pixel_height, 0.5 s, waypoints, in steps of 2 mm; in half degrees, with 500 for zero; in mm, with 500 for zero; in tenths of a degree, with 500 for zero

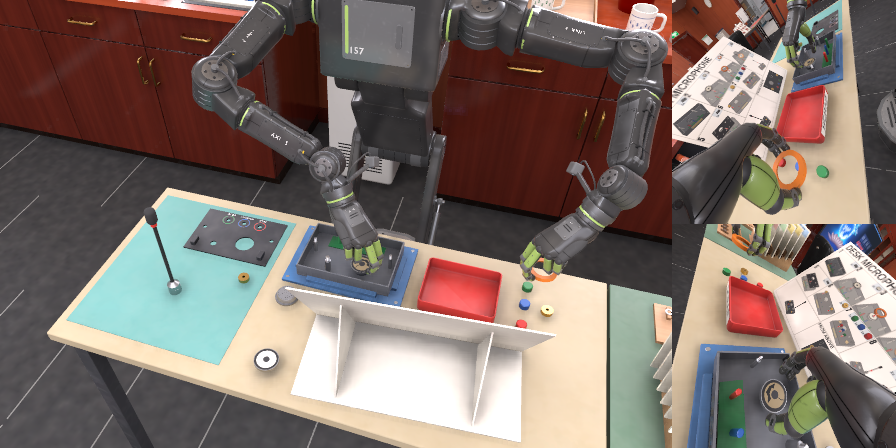R 37 931 860, 0 100 0, 55 0 -83, 58, tips 15 10 125, 24 83 126, 6 83 126, -10 40 66, -21 39 59. L 401 890 784, 0 100 0, 94 0 33, 51, tips 15 -12 124, 24 -78 125, 6 -78 126, -10 -43 56, -22 -42 51. Base. Camera 1789, -1 69 72, 100 2 0

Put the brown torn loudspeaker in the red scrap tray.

R361261421500500500499t500502500i500498500m500498500r500500500l499500500 L542267449500500500485t502485498i498508499m500508498r500501500l501500500 B500500500
